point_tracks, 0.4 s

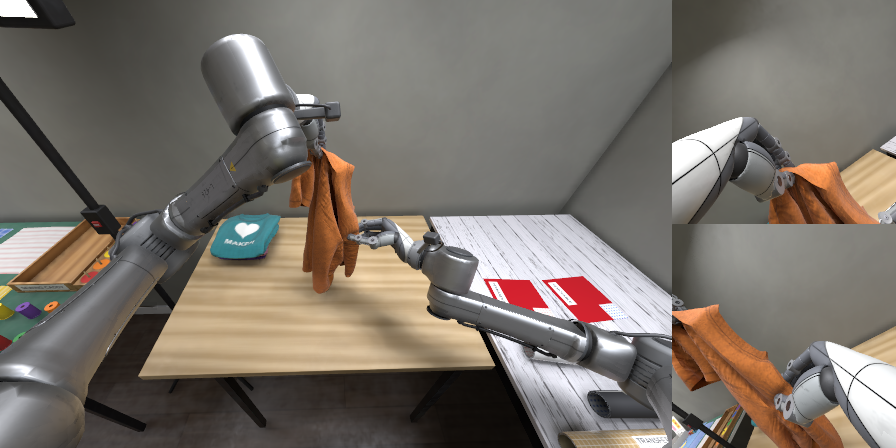R 39 31 595, -98 12 18, 6 -64 76, 0, tips 18 48 131, 24 62 135, 7 61 134, -11 58 131. L -37 -149 490, 17 47 87, -7 88 -46, 0, tips 18 -45 133, 24 -60 136, 6 -58 135, -11 -53 132. Base. Camera 676, 0 -76 -65
0: (401.1, 230.0, 0.574)
1: (351.0, 238.5, 0.588)
2: (351.1, 232.9, 0.603)
3: (0.018, 0.048, 0.131)
4: (0.024, 0.062, 0.135)
5: (0.007, 0.061, 0.134)
6: (-0.011, 0.058, 0.131)
10: (298.8, 94.1, 0.386)
11: (316.0, 153.0, 0.485)
12: (317.1, 145.6, 0.494)
13: (0.018, -0.045, 0.133)
14: (0.024, -0.060, 0.136)
15: (0.006, -0.058, 0.135)
16: (-0.011, -0.053, 0.132)
base: (0.000, 0.000, 0.000)

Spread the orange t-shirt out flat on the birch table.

0: (411.8, 225.3, 0.564)
1: (361.1, 236.2, 0.584)
2: (360.9, 230.4, 0.598)
3: (0.019, 0.061, 0.126)
4: (0.023, 0.050, 0.131)
5: (0.007, 0.057, 0.133)
6: (-0.011, 0.057, 0.131)
10: (299.4, 96.7, 0.384)
11: (316.5, 154.9, 0.484)
12: (317.5, 147.4, 0.493)
13: (0.020, -0.063, 0.125)
14: (0.022, -0.047, 0.131)
15: (0.006, -0.053, 0.132)
16: (-0.011, -0.054, 0.132)
